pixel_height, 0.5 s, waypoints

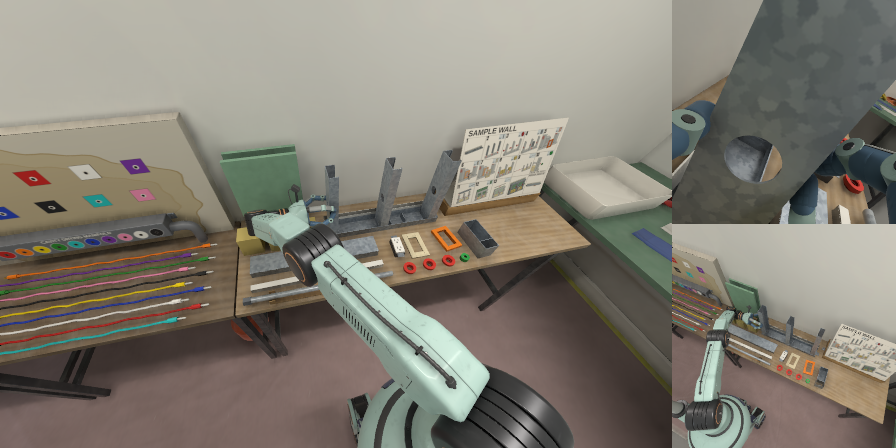R -15 603 576, 94 8 33, 33 0 -94, 50, tips 0 -52 146, 10 21 141, -10 21 140. Base. Head -12 50. Camera 759, 0 77 64, 100 0 0

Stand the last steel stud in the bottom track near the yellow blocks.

R331207155500500500564t500479500i541514505m458514505 B500500500
